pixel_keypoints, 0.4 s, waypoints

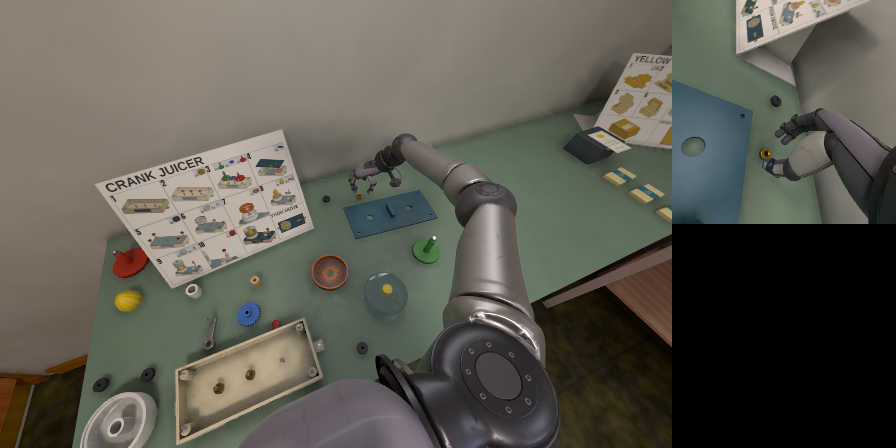R 86 -114 789, 0 58 82, -96 -23 16, 31, tips 12 17 104, 20 61 105, 5 61 105, -8 34 56. Base. Head -22 55. Camera 633, 0 -57 -82

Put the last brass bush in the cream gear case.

R527403517532449512515442519t500500500i500500500m500501500r500500500 E500500
